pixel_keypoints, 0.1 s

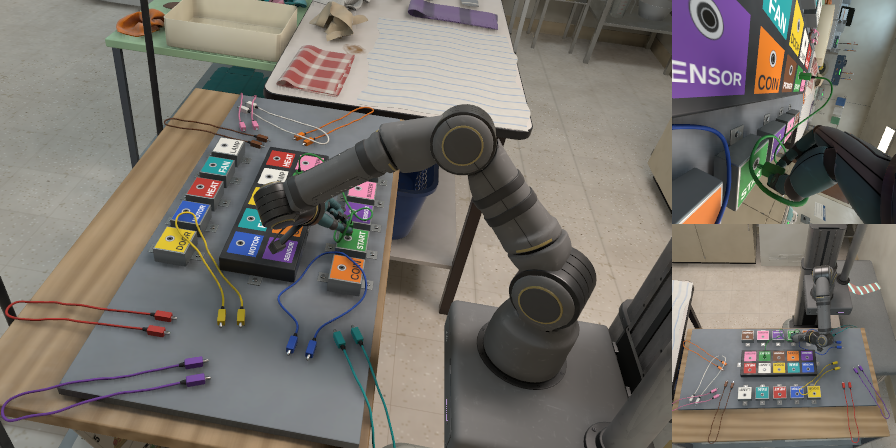R 22 3 1094, 72 50 49, -7 -64 76, 2, tips 13 30 104, 13 50 105, 5 38 52. Base. Camera 780, 9 -77 -63

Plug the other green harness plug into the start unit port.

R463455497510508499510501495t500511496i501489496m500500500 B500500500
